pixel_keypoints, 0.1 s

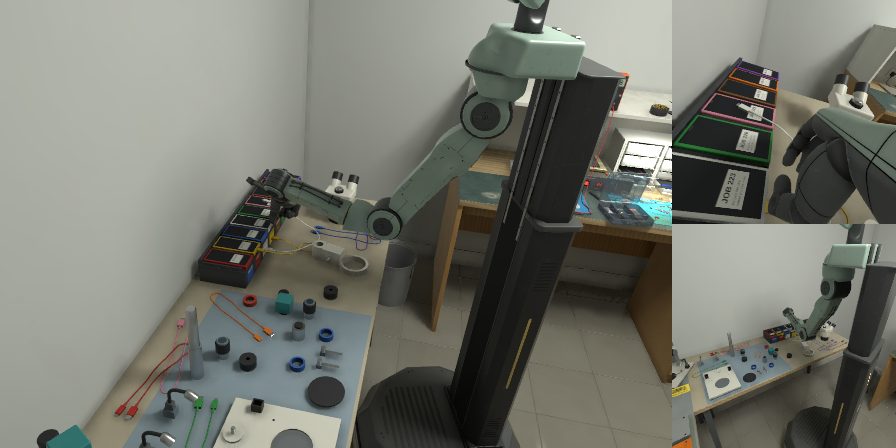R -200 -15 1741, -30 74 60, 46 -44 77, 5, tips 22 39 129, 24 74 130, 8 52 89, -13 49 80. Base. Camera 1745, 6 -85 -52

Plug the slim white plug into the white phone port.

R449438516439477520442475515t500500500i500500500m500500500r500500500 B500500500
